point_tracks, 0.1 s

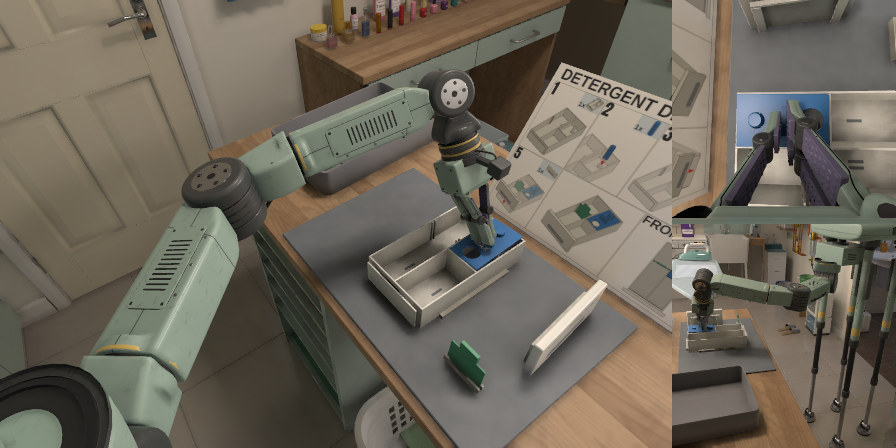R 256 13 721, 37 86 35, -83 48 -29, 5. Camera 1429, -8 -71 -70
0: (465.3, 167.4, 0.679)
1: (488.9, 227.0, 0.725)
2: (478.5, 234.0, 0.718)

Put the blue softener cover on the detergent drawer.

0: (467.7, 169.2, 0.680)
1: (487.4, 229.8, 0.728)
2: (479.1, 235.2, 0.722)
